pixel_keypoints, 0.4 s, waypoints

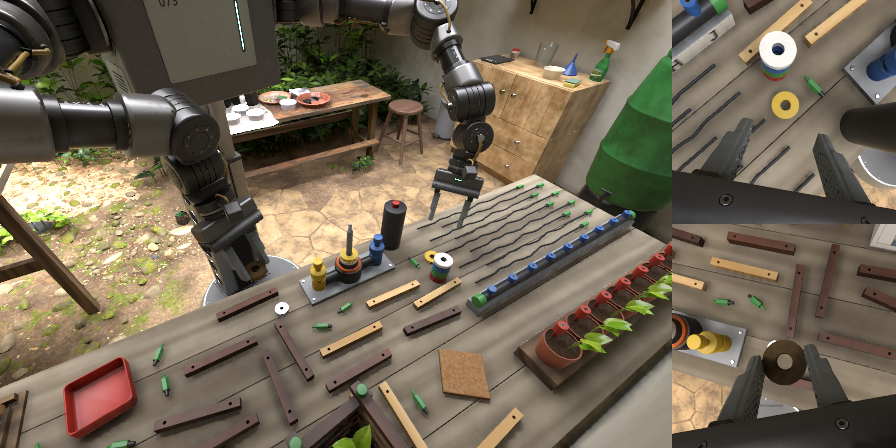R -157 80 587, 35 84 42, -57 55 -61, 40. L 282 -12 791, -19 93 32, -90 -29 32, 60. Camera 627, 0 -74 -67

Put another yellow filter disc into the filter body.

R305542438354615426324641439 L622423500590484502625499499
